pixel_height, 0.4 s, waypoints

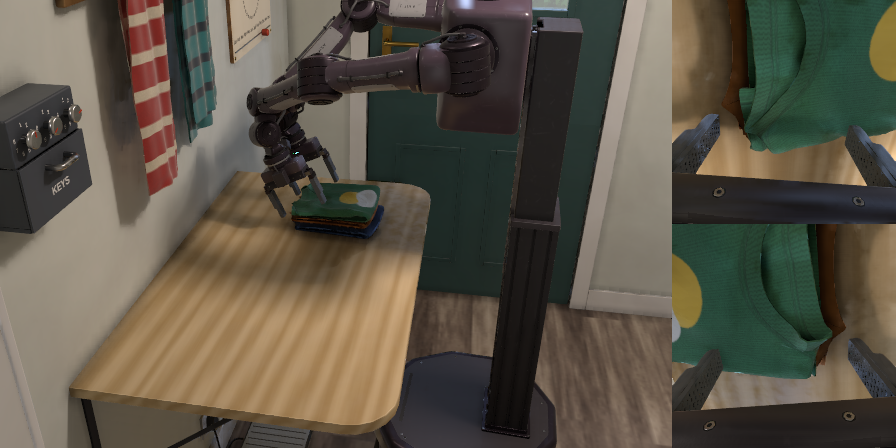R -58 796 1717, 42 90 -11, -88 43 22, 110. L -90 795 1585, 42 90 -11, 87 -43 -22, 110. Base. Camera 861, 0 47 88, 100 0 0

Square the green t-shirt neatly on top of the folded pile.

R317184064500500500500 L304205066500500501500 B500499500
